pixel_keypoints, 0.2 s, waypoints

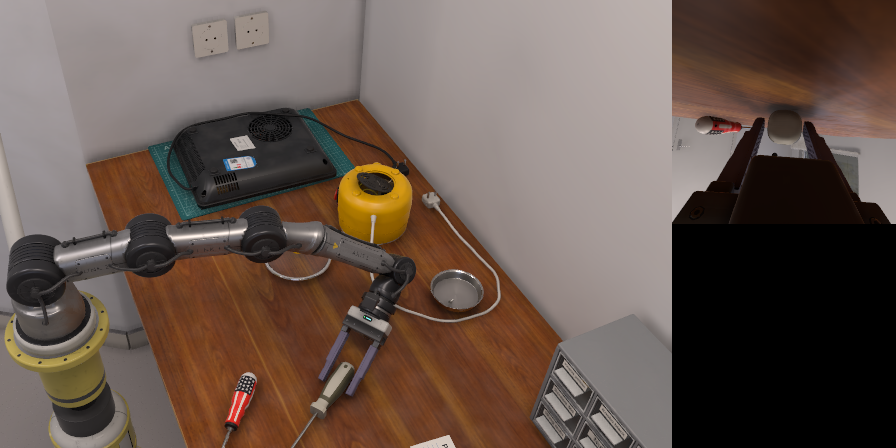R 4 292 1390, -47 86 -19, 85 38 -36, 48. Camera 1934, 3 -73 -69

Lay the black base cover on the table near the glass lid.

R532638490485710491519738489
